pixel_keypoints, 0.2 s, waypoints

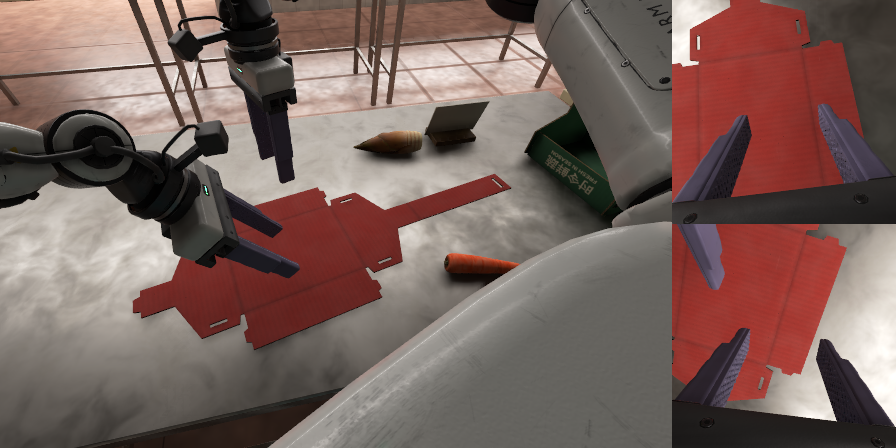R -100 -103 535, 3 71 71, -52 -59 61, 70. L -83 35 477, 52 38 77, 40 68 -61, 70. Base. Head -35 49. Camera 463, 0 -66 -75

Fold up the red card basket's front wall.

R425316553447437546431396546 L384503541455580536438515532 B500500500 E503500
